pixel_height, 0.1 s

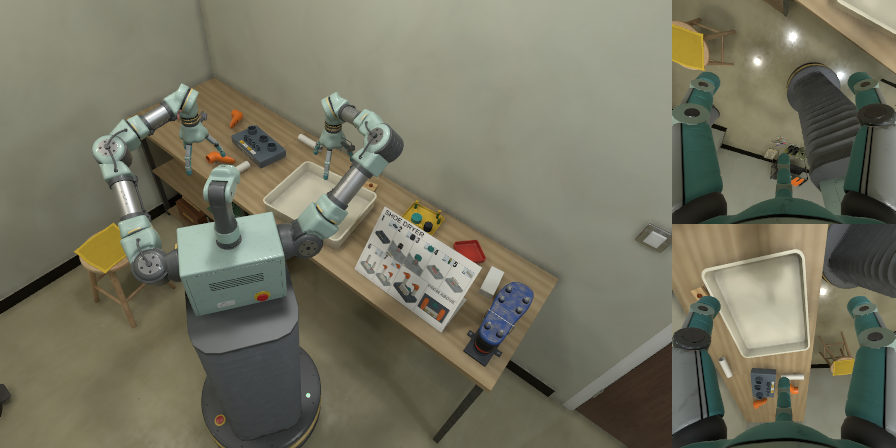R 32 1029 1210, 0 100 0, -96 0 -29, 142, tips 0 -82 147, 71 41 147, -71 41 147. L -444 1005 1182, 0 100 0, 96 0 29, 142, tips 0 82 147, 71 -41 147, -71 -41 147. Base. Camera 1429, 4 75 66, 100 -5 0

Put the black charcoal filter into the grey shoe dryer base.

R330161400500500500500 L198156424500500500500 B517458508
